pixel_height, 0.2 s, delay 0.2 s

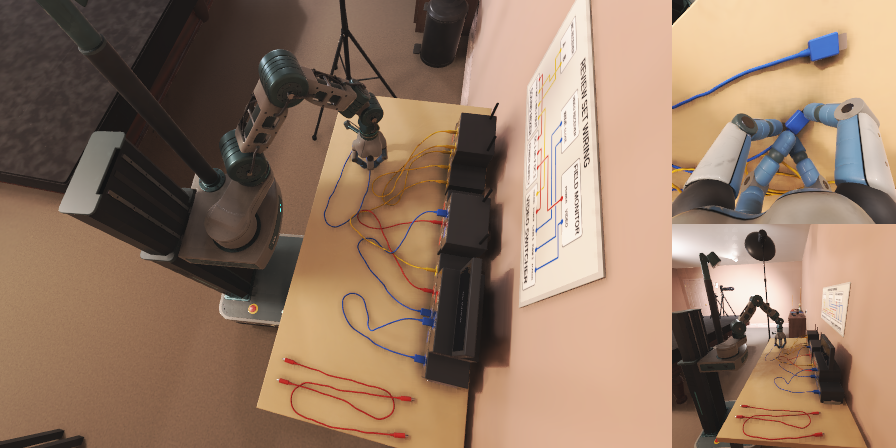R 17 1041 650, 0 100 -8, 100 0 3, 13, tips 0 -16 158, 48 0 157, 0 16 158, 7 0 143. Base. Camera 1064, -9 92 38, 100 10 0

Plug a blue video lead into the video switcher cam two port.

R369163022500500500490t500505500i499500501m500495499r500500500 B500500500
